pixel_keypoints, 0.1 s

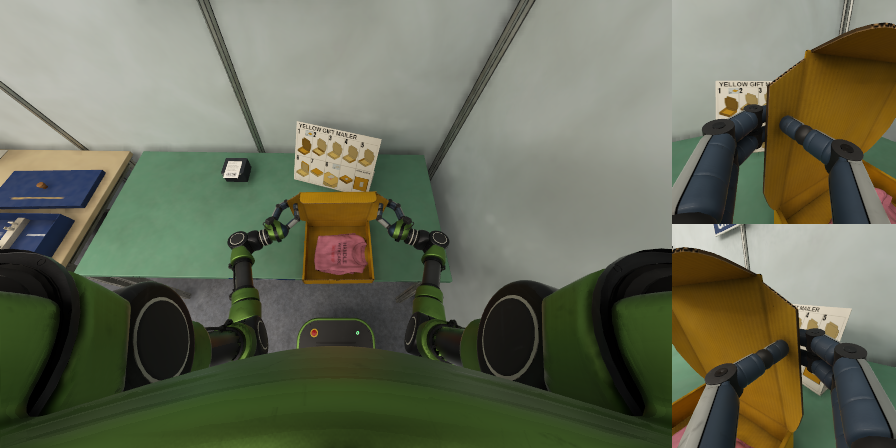R 176 -72 854, -52 -79 32, 86 -48 19, 0, tips 0 -4 141, 12 11 145, -12 11 145. L -159 -71 853, 51 -80 32, 86 48 -19, 0, tips 0 4 141, 12 -10 146, -12 -11 146. Base. Head 0 62. Camera 993, 0 -47 -88

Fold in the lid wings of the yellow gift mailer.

R561510498541473499545470499t500508497i500484492m500482491 L443511499462474500457470500t500491496i500518492m500520490 B500500500
